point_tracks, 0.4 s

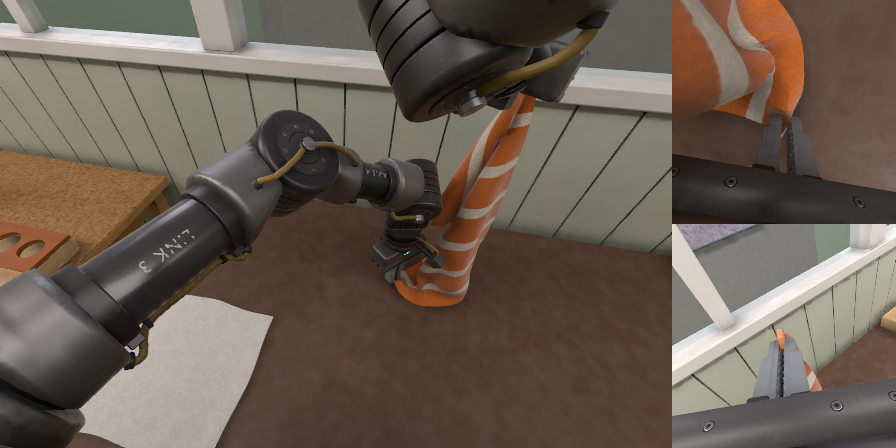R 244 -195 388, 63 -30 71, 73 52 -44, 3. L 132 119 725, 1 70 71, -84 39 -37, 8. Base. Head 9 46. Camera 626, 0 -70 -72
0: (507.8, 58.3, 0.302)
1: (521.5, 63.1, 0.393)
2: (540.6, 68.8, 0.383)
10: (398.8, 240.3, 0.640)
11: (387.2, 277.0, 0.720)
12: (396.4, 271.6, 0.730)
base: (0.000, 0.000, 0.000)
head: (0.150, 0.798)

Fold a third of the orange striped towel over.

0: (592.7, 35.4, 0.270)
1: (568.1, 61.5, 0.373)
2: (588.2, 71.5, 0.365)
10: (381.5, 228.3, 0.612)
11: (374.0, 268.0, 0.692)
12: (382.1, 263.1, 0.701)
